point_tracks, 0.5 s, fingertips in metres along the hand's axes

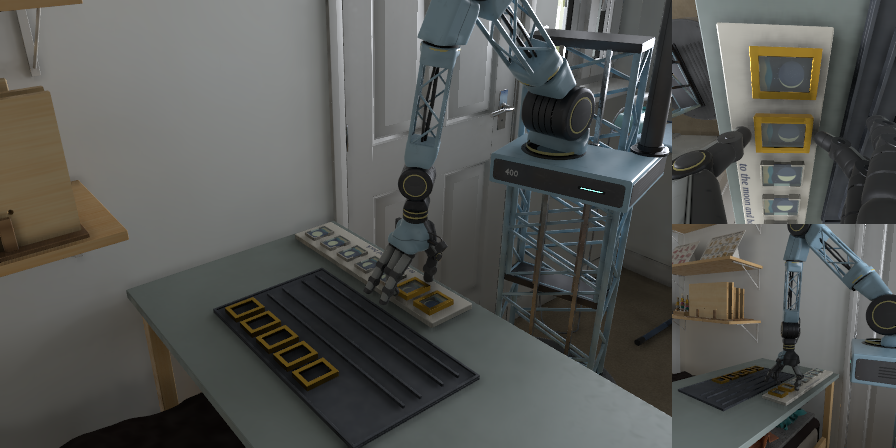R 189 144 1607, 0 89 45, -83 26 -50, 85, tips 0 -56 176, 30 110 167, 0 52 178, -30 111 168. Base. Camera 882, -3 -90 -43
0: (412.9, 238.0, 1.553)
1: (426.3, 274.1, 1.634)
2: (394.1, 286.7, 1.581)
3 thumb: (0.000, -0.056, 0.176)
4 index: (0.030, 0.110, 0.167)
5 middle: (0.000, 0.052, 0.178)
6 ring: (-0.030, 0.111, 0.168)
base: (0.000, 0.000, 0.000)

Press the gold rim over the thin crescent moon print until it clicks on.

0: (412.9, 235.2, 1.550)
1: (426.2, 271.4, 1.630)
2: (394.1, 283.9, 1.577)
4 index: (0.030, 0.124, 0.157)
6 ring: (-0.030, 0.124, 0.157)
